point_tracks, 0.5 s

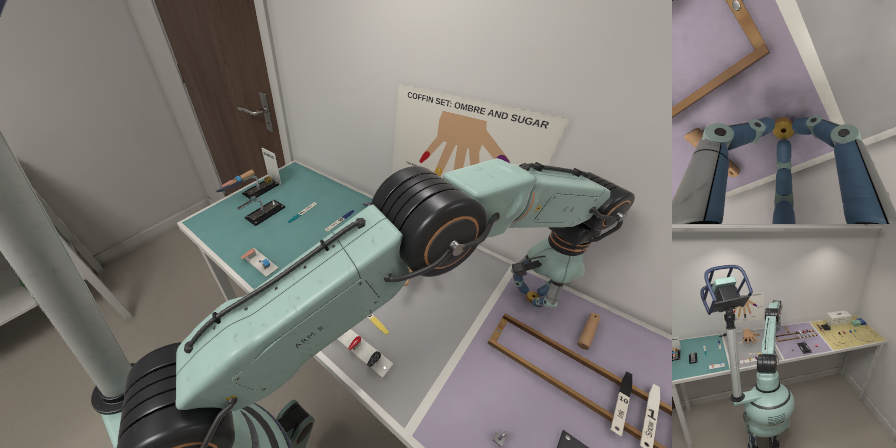R 435 151 659, 5 75 66, 22 -65 73, 23, tips 0 -21 145, 17 10 144, -16 9 145. Base. Camera 1449, -6 -75 -66
0: (557.7, 254.7, 0.580)
1: (536.8, 300.7, 0.643)
2: (531.7, 284.4, 0.675)
3: (0.000, -0.021, 0.145)
4: (0.017, 0.010, 0.144)
5: (-0.016, 0.009, 0.145)
base: (0.000, 0.000, 0.000)

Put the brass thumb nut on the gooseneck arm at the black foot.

0: (556.5, 256.5, 0.584)
1: (535.8, 302.0, 0.647)
2: (530.8, 285.8, 0.678)
3: (0.000, -0.023, 0.146)
4: (0.019, 0.011, 0.145)
5: (-0.019, 0.011, 0.146)
